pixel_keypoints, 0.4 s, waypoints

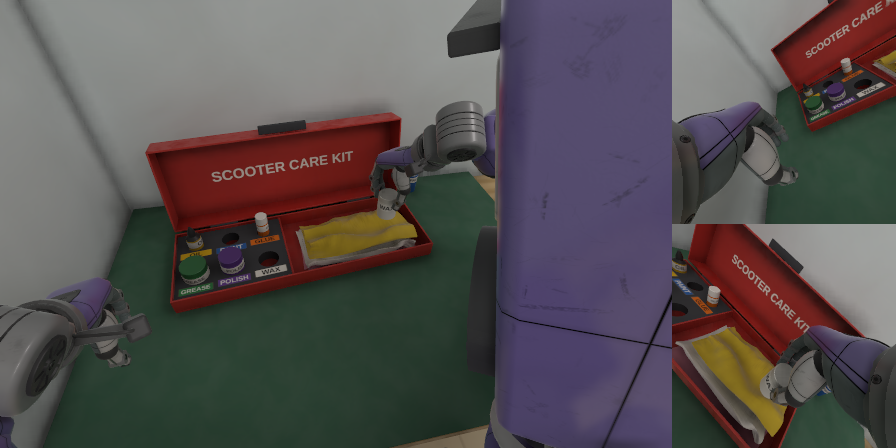R 106 -55 684, -3 70 71, -55 -61 57, 33, tips 15 21 124, 24 69 125, 7 69 125, -10 43 56. L -281 148 438, -5 68 73, 46 67 -59, 43, tips 14 -17 124, 21 -76 125, 4 -76 125, -13 -77 122. Base. Camera 550, 0 -73 -68

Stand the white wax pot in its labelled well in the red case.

R474410433481495449469479434t501518496i499491498m500491497r500500500 L237593500288699500284637500t500500500i500500500r500500500
